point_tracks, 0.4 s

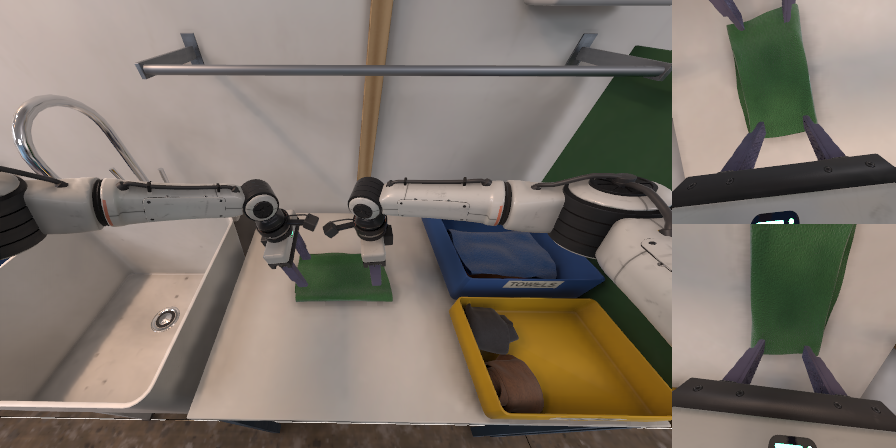R 105 118 604, 18 64 75, 2 -76 65, 70. L -87 121 603, 22 64 74, -3 76 -65, 70. Base. Head 0 45. Camera 1358, 0 -71 -71
0: (371.2, 241.0, 0.514)
1: (375.6, 282.3, 0.575)
2: (372.5, 252.5, 0.633)
10: (286.0, 242.4, 0.514)
11: (300.6, 283.7, 0.574)
12: (304.9, 253.8, 0.632)
base: (0.000, 0.000, 0.000)
head: (0.000, 0.787)

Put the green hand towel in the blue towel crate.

0: (363.9, 261.9, 0.498)
1: (375.4, 300.9, 0.557)
2: (372.3, 268.1, 0.614)
10: (275.3, 262.8, 0.502)
11: (298.9, 301.1, 0.560)
12: (303.0, 268.5, 0.616)
head: (0.002, 0.787)
